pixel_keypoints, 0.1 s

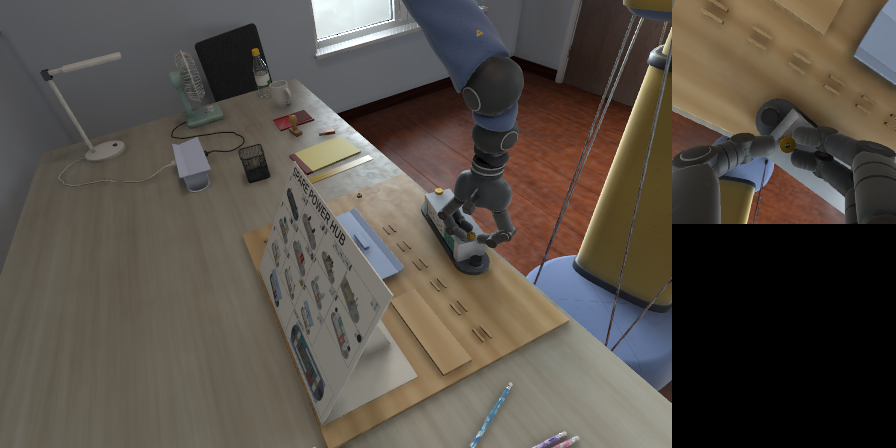R 304 30 870, 9 73 68, -76 -39 52, 17, tips 0 -21 159, 15 19 160, -15 19 160. Camera 707, -13 -75 -65

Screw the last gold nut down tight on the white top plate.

R644455502642522505628516497t500499499m500500500
